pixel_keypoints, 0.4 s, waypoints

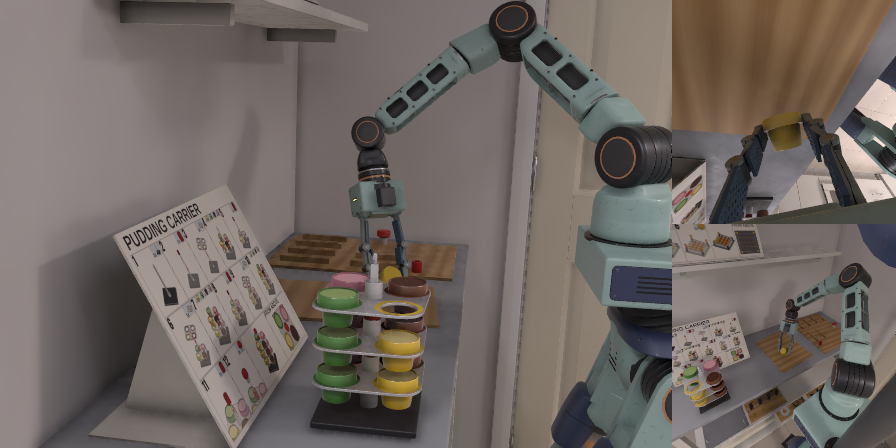R 100 99 1510, 12 98 -15, 92 -6 38, 52. Base. Camera 474, 3 -98 -20

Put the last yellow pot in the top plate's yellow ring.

R534480479515569513546566507 B500500500
